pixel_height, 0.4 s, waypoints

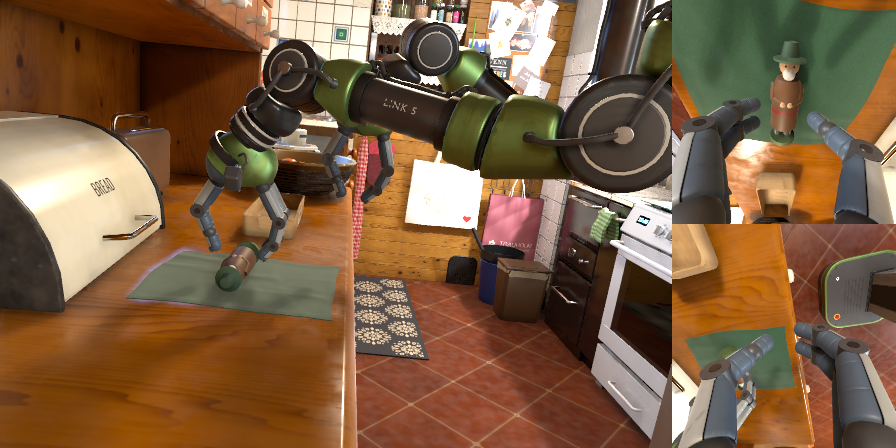R 41 132 787, -6 100 1, 99 6 -13, 23, tips 0 -20 146, 12 19 147, -12 19 147. L -111 200 670, 0 99 14, -100 0 6, 51, tips 0 35 145, 12 -34 147, -12 -34 147. Base. Camera 253, 2 23 97, 100 -9 0

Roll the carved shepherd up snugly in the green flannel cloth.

R341221078499492489501t500500500i500500500m500500500 L325241077484500496501t500501500i500500500m500500500 B500500500
